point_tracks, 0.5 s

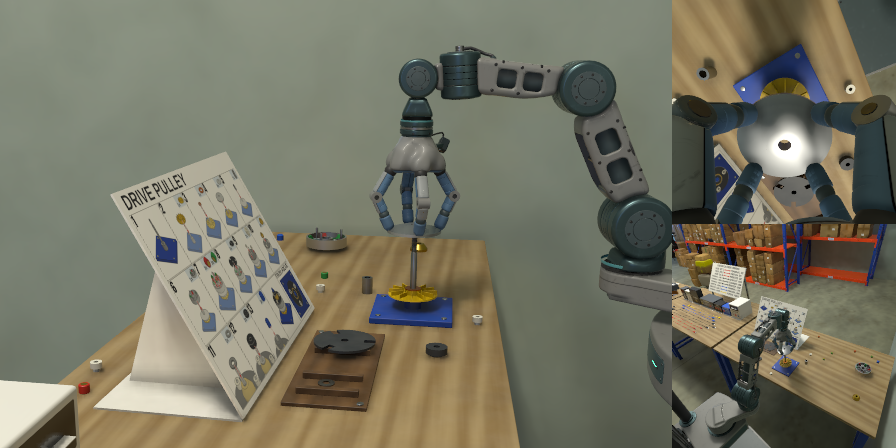R 144 -5 1462, -1 98 21, 12 21 -97, 76, tips 0 -48 157, 49 0 157, 0 47 157, -46 0 157. Base. Camera 473, 1 -98 -21
0: (414.7, 155.9, 1.436)
1: (407.3, 215.3, 1.508)
2: (418.3, 226.0, 1.415)
3: (0.000, -0.048, 0.157)
4: (0.049, 0.000, 0.157)
5: (0.000, 0.047, 0.157)
6: (-0.046, 0.000, 0.157)
base: (0.000, 0.000, 0.000)

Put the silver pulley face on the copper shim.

0: (414.3, 162.5, 1.439)
1: (407.7, 222.4, 1.503)
2: (417.1, 231.7, 1.425)
3: (0.000, -0.026, 0.151)
4: (0.015, 0.000, 0.146)
5: (0.000, 0.014, 0.146)
6: (-0.013, 0.000, 0.146)
